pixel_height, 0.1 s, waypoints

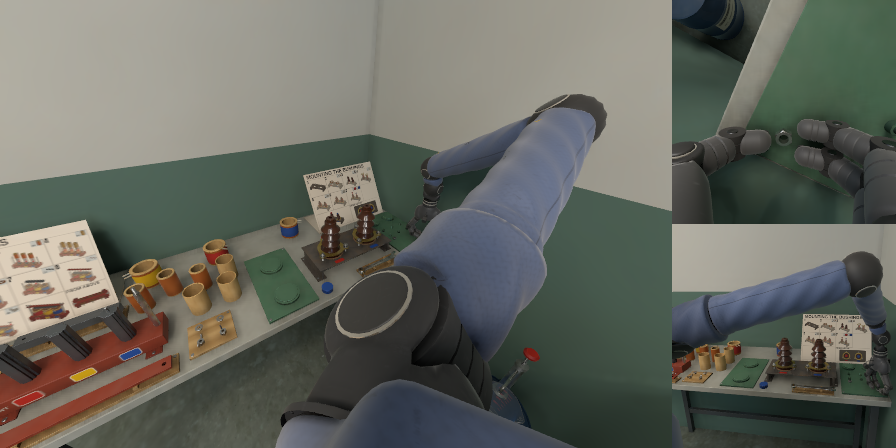R 419 636 889, 4 100 3, -84 2 54, 24, tips 0 -25 158, 15 22 160, -15 22 160. Base. Head -68 32. Camera 640, 0 53 85, 100 0 0

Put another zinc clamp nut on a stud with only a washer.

R421236004500499501493t500505500i500495499m500495500 B500500500 E501500
